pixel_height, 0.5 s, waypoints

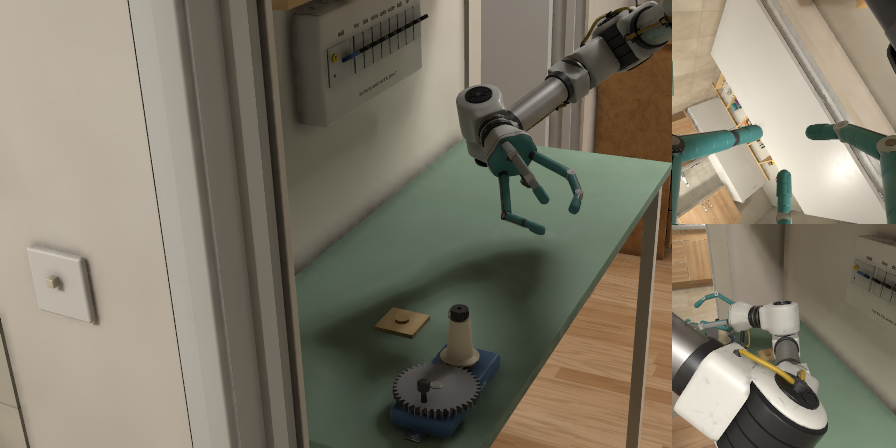R 282 608 1333, 23 23 -95, 51 -86 -8, 50, tips 0 -31 199, 27 16 199, -27 16 200. Base. Camera 844, -2 42 91, 100 6 0

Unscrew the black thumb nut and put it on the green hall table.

R556245204558470544499t500499500i500500500m500500500 B500500500
